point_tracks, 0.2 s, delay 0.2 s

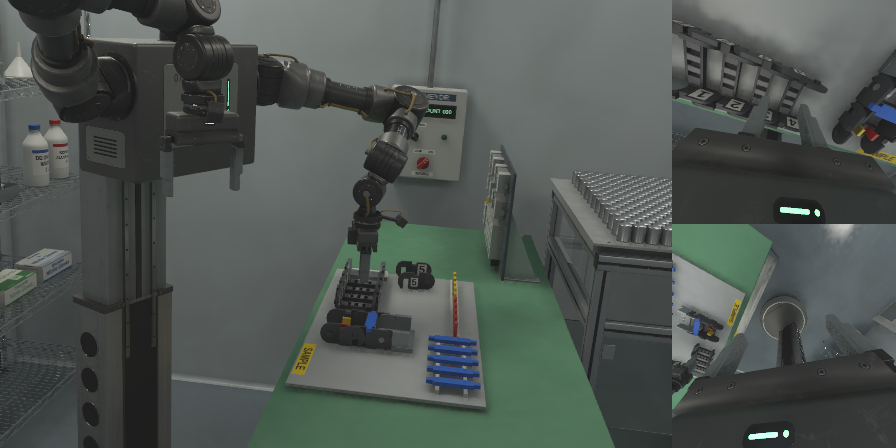R -221 -63 1267, -5 96 26, -81 11 -58, 110. L 67 122 1853, -6 97 26, 1 26 -97, 40. Base. Camera 687, 6 -96 -26
0: (202.0, 112.1, 1.236)
1: (236.1, 181.7, 1.305)
2: (164.4, 188.0, 1.230)
10: (366.2, 225.4, 1.822)
11: (363.5, 277.3, 1.824)
12: (362.3, 269.4, 1.882)
base: (0.000, 0.000, 0.000)

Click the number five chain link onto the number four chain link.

0: (202.5, 111.7, 1.237)
1: (236.5, 181.3, 1.306)
2: (164.9, 187.5, 1.231)
10: (393.8, 214.0, 1.913)
11: (398.8, 262.8, 1.923)
12: (381.3, 256.6, 1.965)
